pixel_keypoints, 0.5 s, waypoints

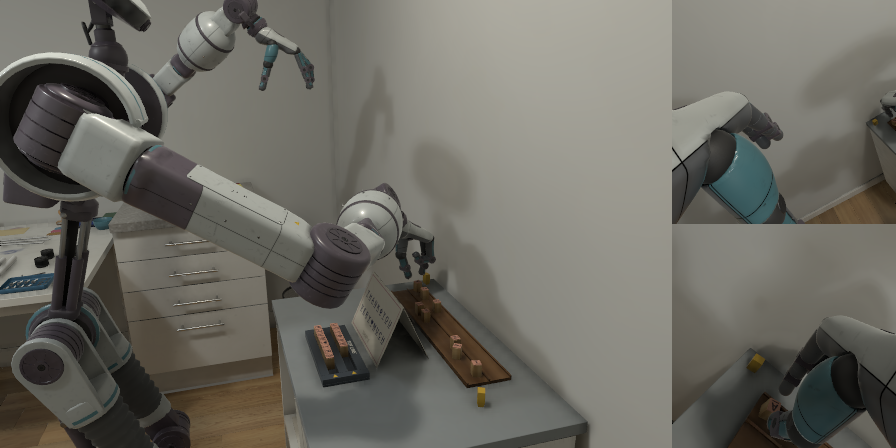R 223 131 1391, 6 95 31, 91 -18 37, 11, tips 22 36 153, 23 81 155, 8 54 93. L -151 -425 1501, 3 96 29, -97 10 -20, 119, tips 21 14 152, 30 -130 154, 6 -130 154. Base. Camera 619, -3 -95 -30

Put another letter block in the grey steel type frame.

R579514505576575505583572503t500500500i500499500m500500500 L447228500427292500472289500 B500500500
